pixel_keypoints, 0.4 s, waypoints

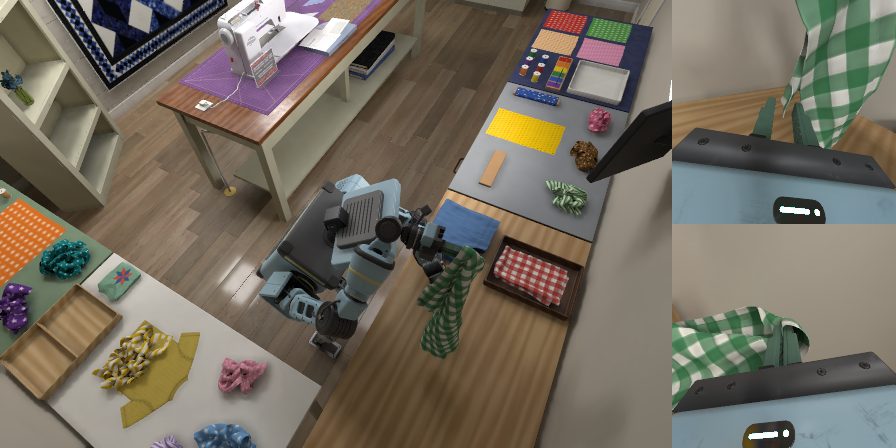R 335 79 969, 93 32 -19, 1 -53 -85, 2. L 429 340 1390, 22 81 -54, -97 22 -6, 25. Base. Camera 1576, -8 -56 -82

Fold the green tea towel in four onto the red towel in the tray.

R583522500627546497630543503 L603596500609642501621638501
